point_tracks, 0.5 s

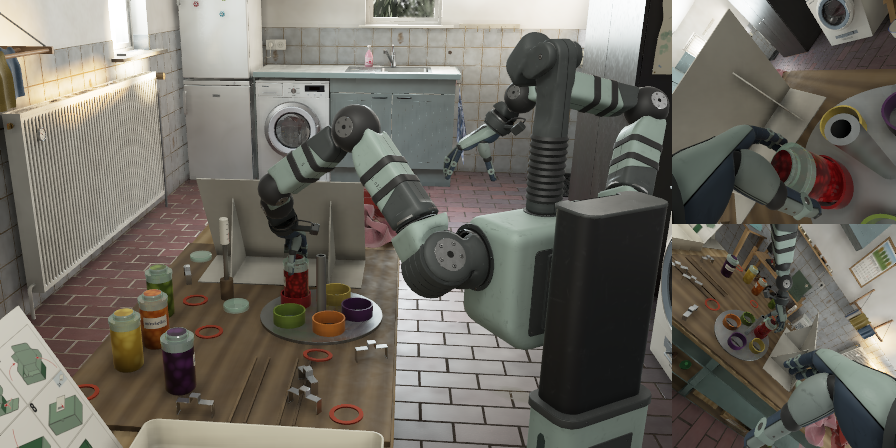R 299 -107 1567, 0 95 31, -97 -7 22, 81, tips 13 -10 103, 18 89 104, 3 90 105, -11 90 102. L -93 92 1639, -1 95 32, -23 31 -92, 74, tips 13 4 104, 20 -82 105, 6 -83 106, -8 -33 55. Base. Camera 720, 0 -95 -31
0: (472.3, 121.3, 1.530)
1: (492.4, 176.1, 1.556)
2: (446.5, 173.7, 1.578)
3: (0.013, -0.010, 0.103)
4: (0.018, 0.089, 0.104)
5: (0.003, 0.090, 0.105)
6: (-0.011, 0.090, 0.102)
10: (294.9, 213.5, 1.600)
11: (289.3, 270.1, 1.595)
12: (300.8, 255.4, 1.682)
13: (0.013, 0.004, 0.104)
14: (0.020, -0.082, 0.105)
15: (0.006, -0.083, 0.106)
16: (-0.008, -0.033, 0.055)
base: (0.000, 0.000, 0.000)

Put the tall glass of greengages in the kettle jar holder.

0: (472.4, 121.2, 1.530)
1: (492.5, 176.0, 1.556)
2: (446.6, 173.7, 1.578)
10: (290.4, 182.5, 1.575)
11: (286.2, 240.0, 1.569)
12: (295.3, 226.4, 1.658)
15: (0.006, -0.082, 0.106)
